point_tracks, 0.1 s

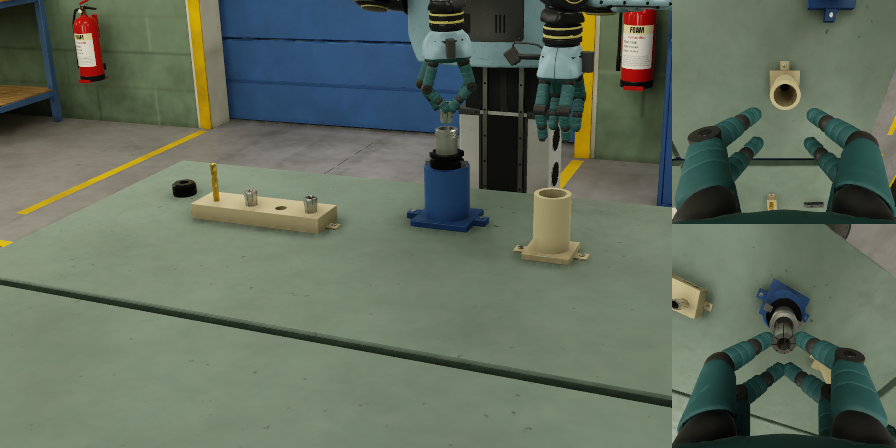R 198 -211 1671, 5 94 35, 100 -6 2, 19, tips 19 -18 131, 19 18 131, -19 6 127, -19 -6 127. L 358 -154 1506, 5 94 35, 45 -33 83, 47, tips 19 31 131, 19 -32 131, -19 -32 131, -19 31 131. Base. Camera 619, -5 -94 -35
0: (445.7, 35.7, 1.629)
1: (435.6, 104.4, 1.671)
2: (457.5, 103.1, 1.671)
3: (0.019, -0.018, 0.131)
4: (0.019, 0.018, 0.131)
5: (-0.019, 0.006, 0.127)
6: (-0.019, -0.006, 0.127)
10: (561.0, 51.6, 1.464)
11: (563.9, 121.6, 1.534)
12: (553.4, 132.0, 1.479)
13: (0.019, 0.031, 0.131)
14: (0.019, -0.032, 0.131)
15: (-0.019, -0.032, 0.131)
16: (-0.019, 0.031, 0.131)
base: (0.000, 0.000, 0.000)

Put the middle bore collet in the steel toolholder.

0: (445.3, 38.2, 1.633)
1: (439.4, 106.4, 1.674)
2: (452.8, 105.6, 1.675)
3: (0.019, -0.002, 0.125)
4: (0.019, -0.005, 0.121)
5: (-0.019, -0.005, 0.122)
6: (-0.019, 0.005, 0.122)
10: (561.0, 51.6, 1.465)
11: (564.0, 121.5, 1.534)
12: (553.5, 131.9, 1.479)
16: (-0.019, 0.032, 0.131)
